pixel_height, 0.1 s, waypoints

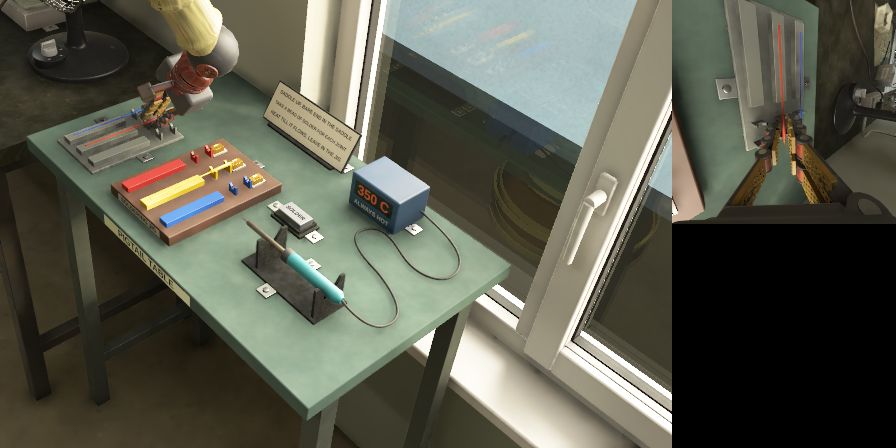R -248 849 1257, -42 78 46, -54 -62 57, 11. Base. Camera 882, 7 65 76, 99 -10 0

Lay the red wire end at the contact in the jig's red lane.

R155116031499501499489 B501500500
